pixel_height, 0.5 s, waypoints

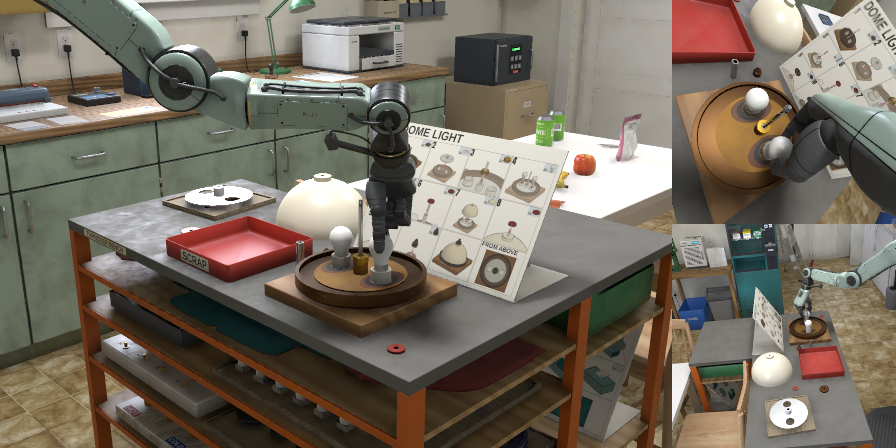R 78 486 1359, -5 96 -26, 19 27 94, 22, tips 19 28 149, 20 84 150, 8 54 76, -13 51 68. Base. Camera 606, 0 31 95, 100 1 0

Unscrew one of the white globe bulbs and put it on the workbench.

R380241121501466501501t500499500i500501500m500500500r500499500 B500500500
